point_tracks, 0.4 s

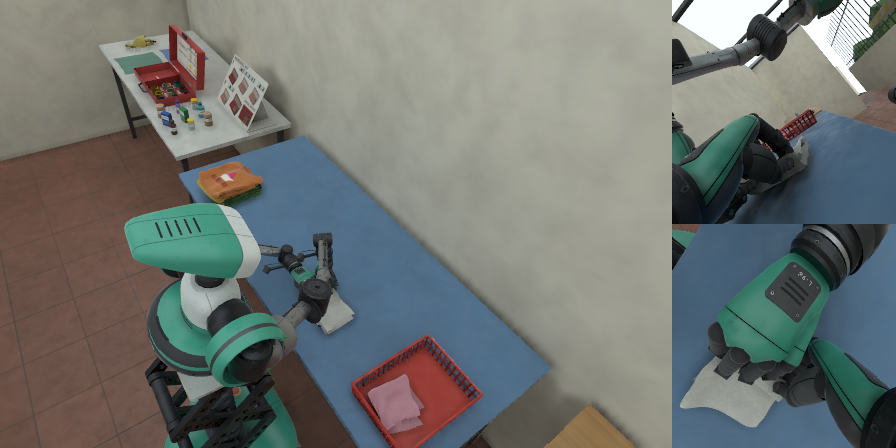R -25 260 1669, 40 91 0, -41 18 89, 3, tips 17 36 125, 22 54 127, 4 54 125, -13 52 122, -29 54 110. L -98 292 1629, 37 93 2, -41 15 90, 2, tips 16 -38 124, 22 -55 126, 6 -54 127, -13 -52 122, -29 -54 110. Base. Camera 1395, 7 -71 -70
0: (316.1, 261.8, 1.670)
1: (329.8, 290.0, 1.659)
2: (327.4, 290.3, 1.680)
3: (0.017, 0.036, 0.125)
4: (0.022, 0.054, 0.127)
5: (0.004, 0.054, 0.125)
6: (-0.013, 0.052, 0.122)
7: (-0.029, 0.054, 0.110)
10: (297.1, 270.9, 1.626)
11: (308.0, 300.2, 1.639)
12: (310.1, 300.3, 1.619)
13: (0.016, -0.038, 0.124)
14: (0.022, -0.055, 0.126)
15: (0.006, -0.054, 0.127)
16: (-0.013, -0.052, 0.122)
17: (-0.029, -0.054, 0.110)
base: (0.000, 0.000, 0.000)

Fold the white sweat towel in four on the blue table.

0: (316.3, 261.8, 1.669)
1: (331.3, 289.9, 1.647)
2: (325.9, 290.4, 1.693)
3: (0.015, 0.023, 0.124)
4: (0.021, 0.070, 0.125)
5: (0.004, 0.070, 0.125)
6: (-0.013, 0.068, 0.122)
7: (-0.027, 0.071, 0.109)
10: (297.0, 270.9, 1.627)
11: (306.6, 300.1, 1.653)
12: (311.4, 300.3, 1.608)
13: (0.015, -0.024, 0.124)
14: (0.021, -0.070, 0.126)
15: (0.003, -0.070, 0.125)
16: (-0.012, -0.069, 0.121)
17: (-0.028, -0.071, 0.109)
